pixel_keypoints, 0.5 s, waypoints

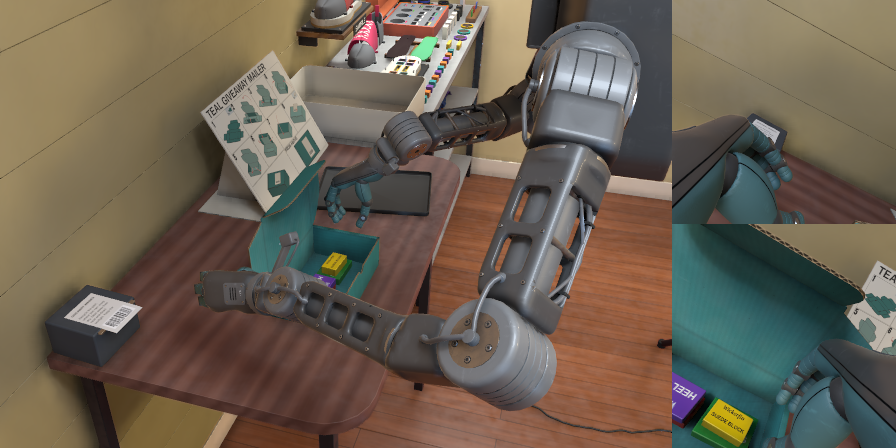R 25 -11 1478, -5 89 46, -91 -22 34, 35, tips 15 22 125, 21 72 125, 4 71 125, -12 71 122. L -181 90 1219, -10 -4 99, 99 -8 9, 31, tips 15 -24 124, 21 -70 125, 4 -70 125, -12 -70 122. Base. Camera 1741, -2 -84 -54

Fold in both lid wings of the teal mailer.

R538368547531455524513445525t500507499i501496500m500497500r500498500 L389591500408576500378580500t500500501i500500500m500500500r500501500 B500500500
